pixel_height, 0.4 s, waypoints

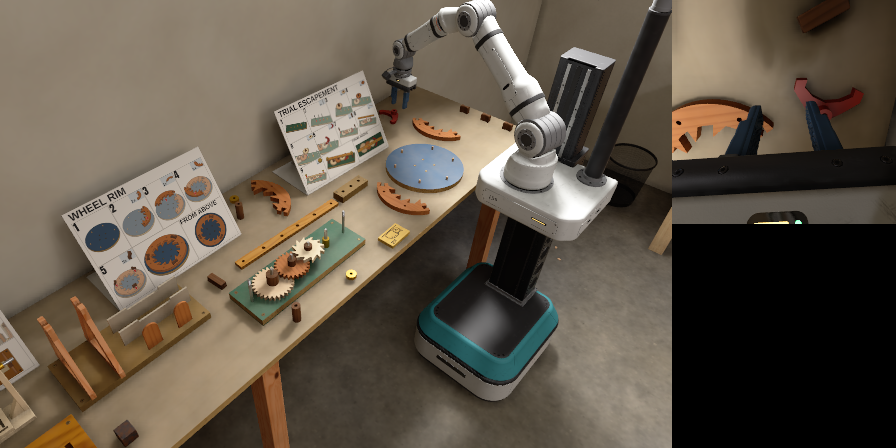R 250 1035 1848, 0 100 0, -72 0 70, 44. Base. Camera 1113, 0 67 74, 100 0 0

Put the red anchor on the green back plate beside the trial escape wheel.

R395098058501523500500 B500500500
